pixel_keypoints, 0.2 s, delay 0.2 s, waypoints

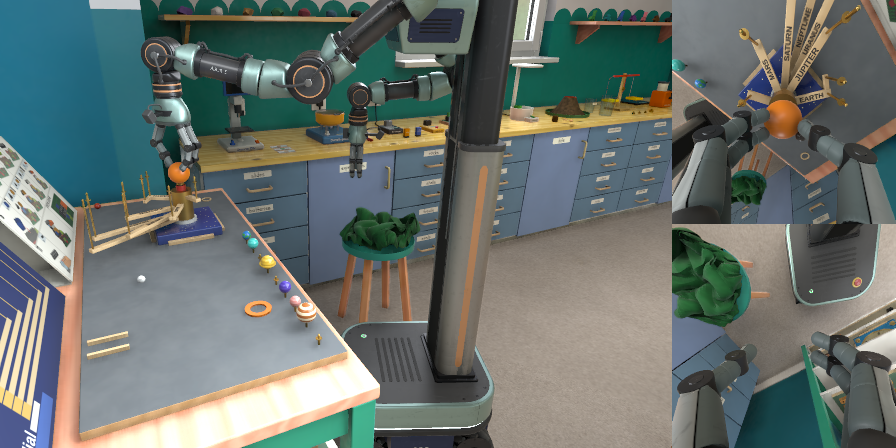R 67 -178 1525, -1 91 42, -10 42 -90, 60, tips 0 -39 146, 12 38 146, -12 38 146. L -366 -142 1081, -1 92 39, -93 -15 33, 30, tips 0 24 144, 12 -24 146, -12 -24 146. Base. Camera 477, 1 -92 -39

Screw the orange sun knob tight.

R521362499520410503519424497t500500500i500501500m500501500 L334328501337405502346408500t500498499i500504499m500503499 B500501500
